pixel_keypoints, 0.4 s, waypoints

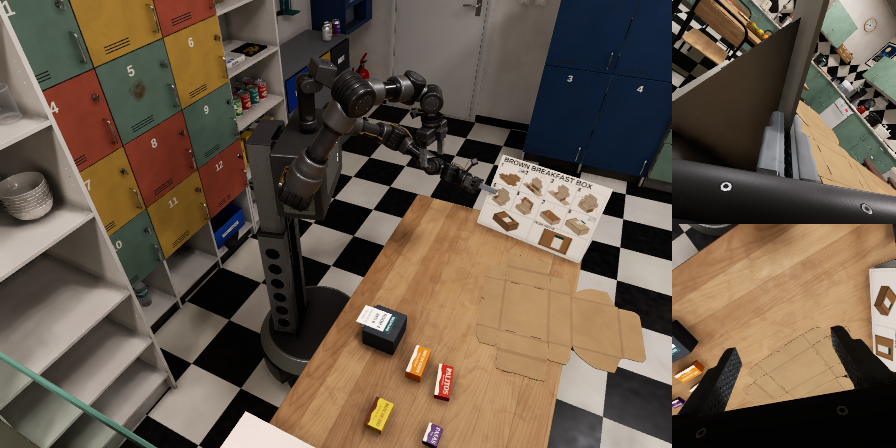R 327 -228 1599, 14 78 61, 68 -52 51, 85. L 658 -137 1956, 77 41 -49, -56 6 -83, 3. Base. Camera 1305, -3 -77 -64

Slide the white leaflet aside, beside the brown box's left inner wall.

R597388481589443490612427469 L650433501673451493676452497
